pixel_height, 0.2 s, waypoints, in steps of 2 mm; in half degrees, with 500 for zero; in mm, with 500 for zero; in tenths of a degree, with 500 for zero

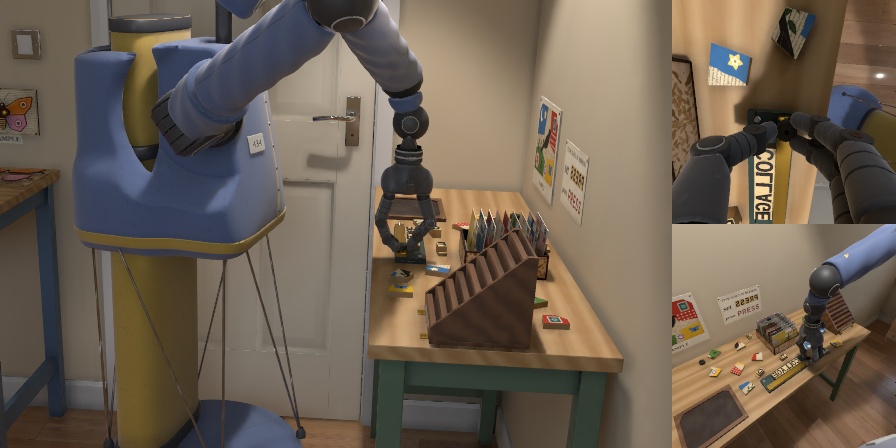R 166 549 1759, 0 100 0, -100 0 5, 14, tips 0 -19 176, 15 17 178, -15 18 177. Base. Camera 1414, 1 28 96, 100 -3 0

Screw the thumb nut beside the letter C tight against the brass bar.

R402240433499548499487t500512495i500490497m500493498 B500500500
